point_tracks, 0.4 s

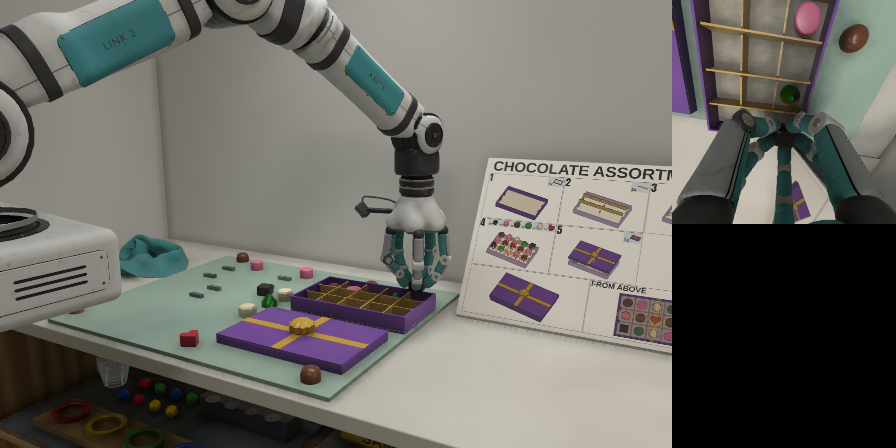R 139 95 1112, 1 98 21, 96 -7 26, 26, tips 0 -20 146, 17 -6 146, 13 16 146, -12 17 147, -17 -6 147. Base. Camera 401, -1 -98 -21
0: (415.4, 210.1, 1.086)
1: (402.4, 278.6, 1.106)
2: (426.6, 276.2, 1.117)
3: (0.000, -0.020, 0.146)
4: (0.017, -0.006, 0.146)
5: (0.013, 0.016, 0.146)
6: (-0.012, 0.017, 0.147)
7: (-0.017, -0.006, 0.147)
base: (0.000, 0.000, 0.000)

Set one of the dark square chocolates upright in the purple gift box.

0: (415.1, 213.1, 1.086)
1: (405.9, 281.0, 1.108)
2: (422.5, 279.5, 1.115)
3: (0.000, -0.013, 0.143)
4: (0.009, -0.002, 0.142)
5: (0.005, 0.007, 0.140)
6: (-0.005, 0.007, 0.141)
7: (-0.004, -0.001, 0.140)
